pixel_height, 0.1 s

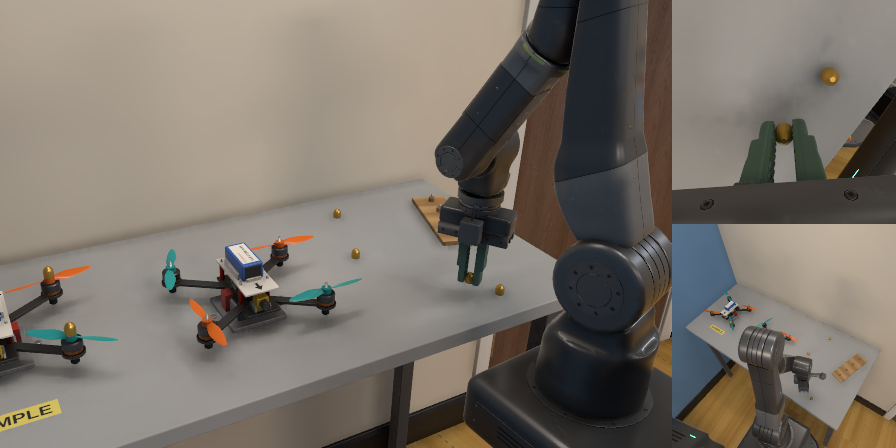R 234 582 989, 0 100 0, 89 0 -45, 14. Camera 624, 1 45 89, 100 -3 0

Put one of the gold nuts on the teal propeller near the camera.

R449263069500471500495
